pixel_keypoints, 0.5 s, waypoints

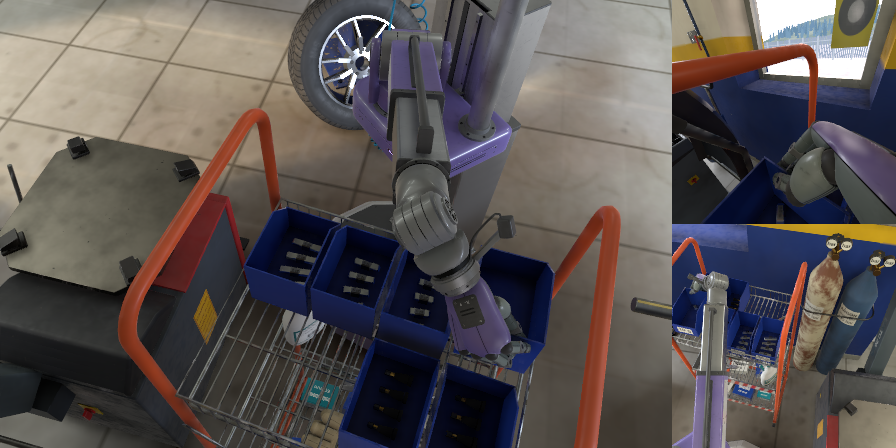R 258 166 786, 67 38 64, 0 86 -51, 0, tips 14 42 122, 19 55 121, 2 52 122, -13 49 119, -28 53 107. Camera 2047, 0 -56 -83

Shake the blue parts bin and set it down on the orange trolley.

R628673580668693573671712574t504534478i501484494m504492496r501499500l500501500
